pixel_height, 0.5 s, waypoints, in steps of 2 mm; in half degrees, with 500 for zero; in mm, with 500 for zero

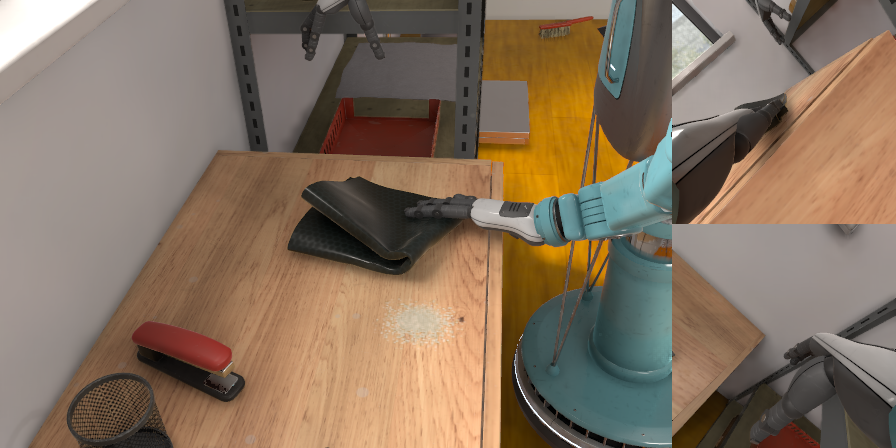R -22 449 1074, 0 100 0, -98 0 20, 96, tips 15 -12 123, 21 106 124, 4 106 125. L 146 651 777, -38 90 18, 82 43 -39, 30, tips 56 -104 74, 27 -144 97, 5 -154 102. Camera 1411, -5 60 80, 100 8 0

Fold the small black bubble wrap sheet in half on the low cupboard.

R343051481 L467261371501500504499t500500500i500501501m500501501
